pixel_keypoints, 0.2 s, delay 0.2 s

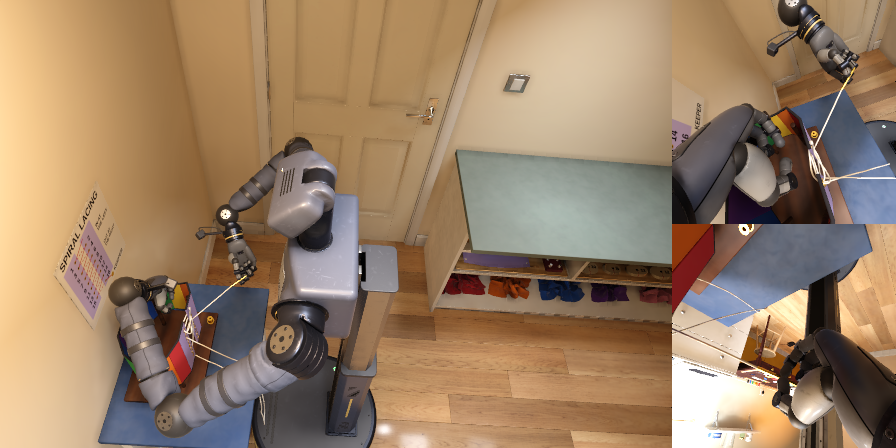R -297 181 1537, 25 72 -65, 20 62 76, 0, tips 18 37 106, 19 52 108, 6 43 67, -10 41 60, -21 40 55. L -460 224 1376, 20 70 68, 11 68 -73, 6, tips 17 -32 106, 18 -62 108, 6 -43 74, -10 -40 66, -21 -39 60. Base. Camera 1600, 7 -61 -79

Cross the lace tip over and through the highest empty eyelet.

R401542500t499502499i500498499m500500501r500500500l500500500 L317578500333638482338598518t500536518i499459517m497457551r497470553l498486542 B500500500
